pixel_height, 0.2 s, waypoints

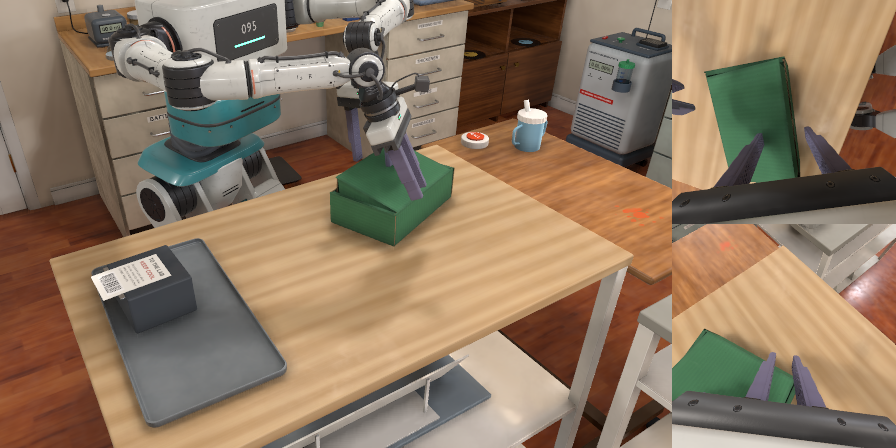R 150 572 1025, 41 91 -4, -28 8 -96, 30. L 75 590 1196, 11 99 -8, -80 13 58, 75. Base. Camera 695, -1 54 84, 100 1 0

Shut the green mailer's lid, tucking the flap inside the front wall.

R393192146440466498500 L371164085509500512499 B500500500
